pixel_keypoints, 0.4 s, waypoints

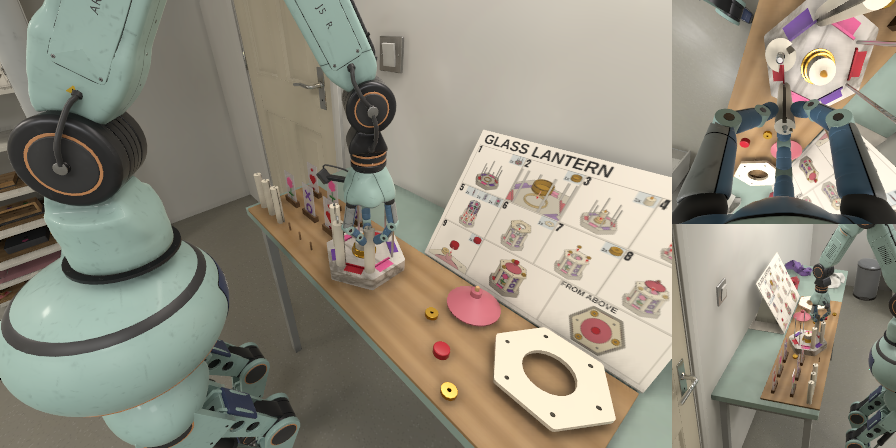R 65 23 616, 7 81 59, 83 -37 41, 17, tips 0 -16 146, 15 9 146, -14 8 146. Base. Camera 513, -7 -81 -58

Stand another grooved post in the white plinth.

R531435500525520502538511498t500499500i501501500m499500500
